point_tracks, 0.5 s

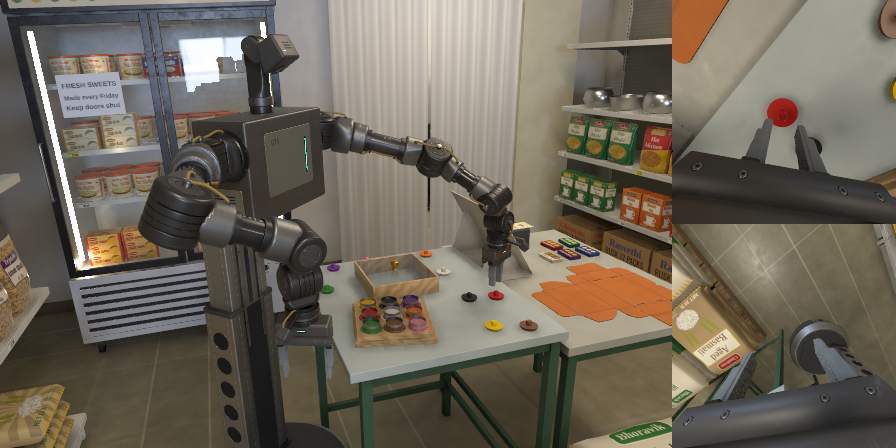R -59 304 1031, 5 95 32, -99 1 14, 80. L 528 186 1645, 5 95 31, -70 25 -67, 32. Camera 786, -5 -95 -31
0: (302.1, 318.3, 0.993)
1: (330.3, 370.4, 1.024)
2: (282.9, 368.7, 1.038)
10: (496.2, 245.3, 1.608)
11: (490.5, 281.8, 1.627)
12: (498.1, 276.7, 1.662)

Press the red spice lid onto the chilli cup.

0: (301.9, 318.3, 0.993)
1: (330.2, 370.3, 1.024)
2: (282.8, 368.7, 1.038)
10: (497.2, 249.0, 1.612)
11: (491.6, 285.3, 1.632)
12: (499.1, 280.1, 1.666)
